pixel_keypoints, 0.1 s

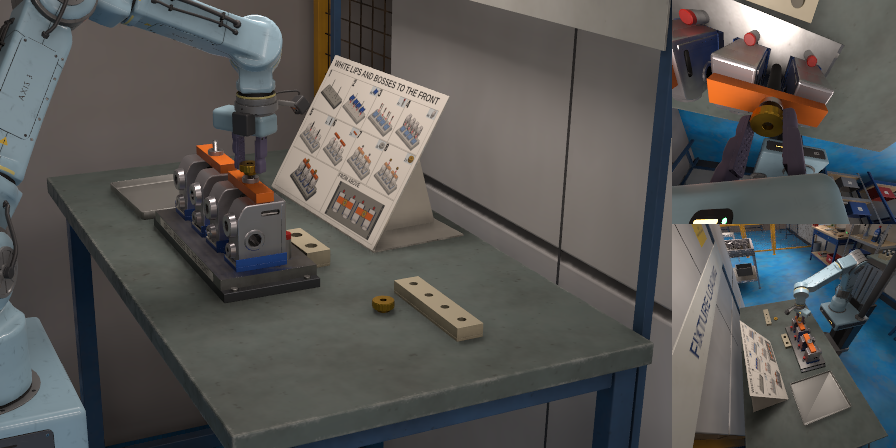R -127 -96 1817, 0 94 34, 82 20 -54, 32. Base. Camera 707, 0 -94 -33

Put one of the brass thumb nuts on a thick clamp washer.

R419303500416409495424412504 B500500500
